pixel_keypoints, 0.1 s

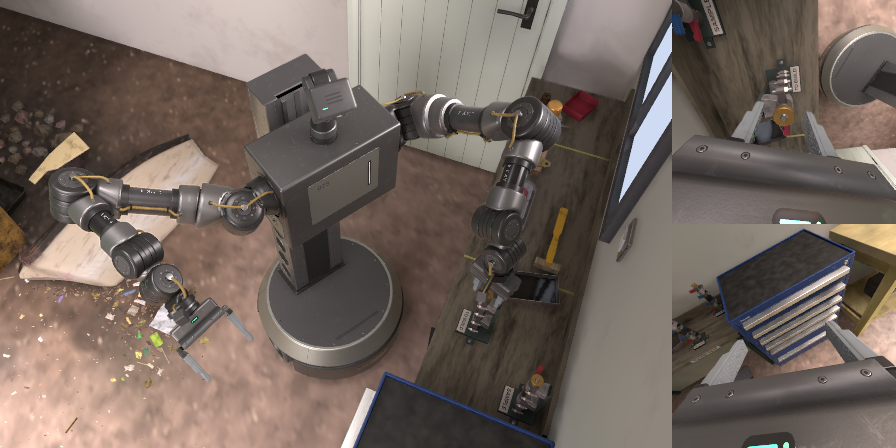R -234 284 1289, 66 75 11, -69 65 -33, 110. L 378 175 1490, 4 54 84, -69 -59 41, 55. Base. Camera 1560, -4 -54 -84

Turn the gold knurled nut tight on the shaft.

L659568498 B500500500
